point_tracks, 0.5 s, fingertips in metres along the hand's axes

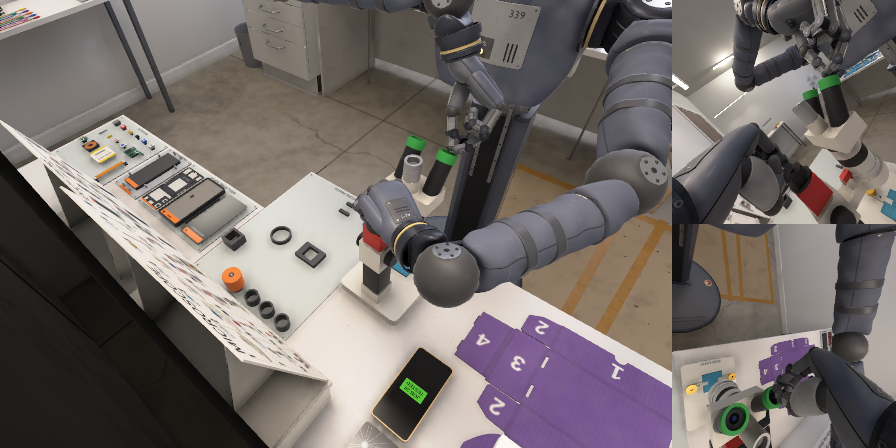R 198 -132 664, -31 86 41, 95 28 13, 0, tips 15 44 123, 24 50 125, 6 50 124, -10 40 65, -21 39 59. L 72 -17 658, -21 15 97, 25 96 -10, 0, tips 21 -44 80, 17 -48 125, 6 -44 74, -10 -40 66, -22 -39 60. Base. Camera 754, -5 -66 -75
0: (488.0, 69.5, 0.615)
1: (448.9, 141.2, 0.663)
2: (459.9, 144.9, 0.666)
3 thumb: (0.015, 0.044, 0.123)
4 index: (0.024, 0.050, 0.125)
5 middle: (0.006, 0.050, 0.124)
6 ring: (-0.010, 0.040, 0.065)
7 little: (-0.021, 0.039, 0.059)
10: (406.8, 197.3, 0.542)
11: (380.3, 218.8, 0.657)
12: (377.1, 207.1, 0.659)
13 thumb: (0.021, -0.044, 0.080)
14 index: (0.017, -0.048, 0.125)
15 middle: (0.006, -0.044, 0.074)
16 ring: (-0.010, -0.040, 0.066)
17 little: (-0.022, -0.039, 0.060)
base: (0.000, 0.000, 0.000)

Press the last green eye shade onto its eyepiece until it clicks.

0: (487.3, 70.1, 0.615)
1: (448.2, 141.7, 0.664)
2: (459.3, 145.4, 0.666)
3 thumb: (0.016, 0.049, 0.121)
4 index: (0.023, 0.048, 0.124)
5 middle: (0.005, 0.048, 0.124)
6 ring: (-0.010, 0.040, 0.059)
7 little: (-0.020, 0.040, 0.055)
10: (407.0, 201.8, 0.546)
11: (380.6, 222.4, 0.661)
12: (377.4, 210.7, 0.663)
13 thumb: (0.022, -0.045, 0.081)
14 index: (0.017, -0.048, 0.124)
15 middle: (0.006, -0.043, 0.074)
